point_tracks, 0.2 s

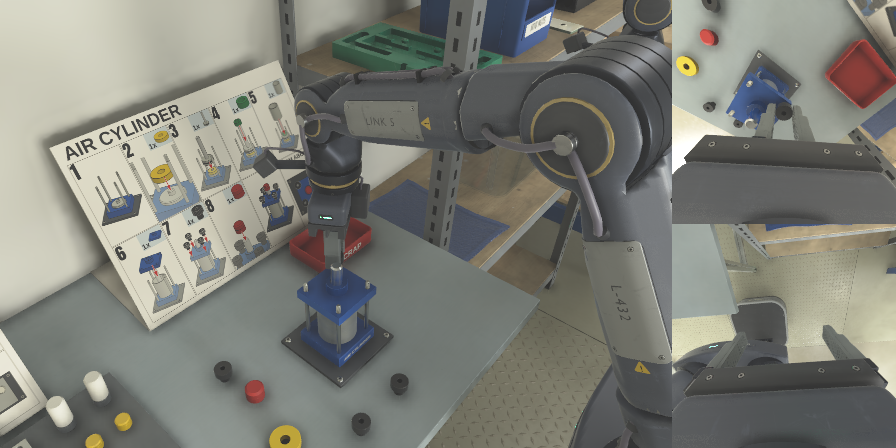R 415 -118 851, 1 78 62, 67 -47 58, 110. L -1 41 770, 1 78 62, 17 -62 77, 24. Base. Camera 650, -1 -78 -62
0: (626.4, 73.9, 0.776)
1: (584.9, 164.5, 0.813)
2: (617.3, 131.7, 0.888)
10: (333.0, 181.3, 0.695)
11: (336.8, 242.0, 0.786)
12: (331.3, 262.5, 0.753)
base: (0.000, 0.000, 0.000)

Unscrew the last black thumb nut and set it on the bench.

0: (626.5, 73.9, 0.776)
1: (584.9, 164.5, 0.813)
2: (617.3, 131.8, 0.888)
10: (332.9, 181.5, 0.694)
11: (331.3, 247.4, 0.777)
12: (336.3, 256.5, 0.762)
